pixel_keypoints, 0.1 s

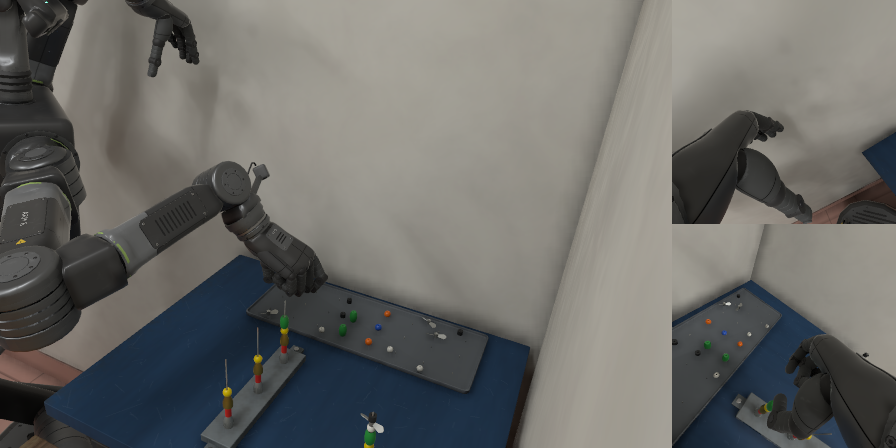R -72 112 932, -1 80 60, 95 19 -25, 17, tips 17 24 106, 17 69 108, 7 43 74, -10 42 63, -22 39 59. L -316 -311 1058, -11 84 53, -44 44 -78, 96, tips 15 12 123, 21 -106 124, 4 -106 125, -13 -107 122, -28 -104 102. Base. Camera 693, 6 -89 -45

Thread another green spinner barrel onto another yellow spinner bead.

R470525541465601538481608536t500500500i501500500m500500500r500500500l500500500 L336163501318270501358252501 B500500500
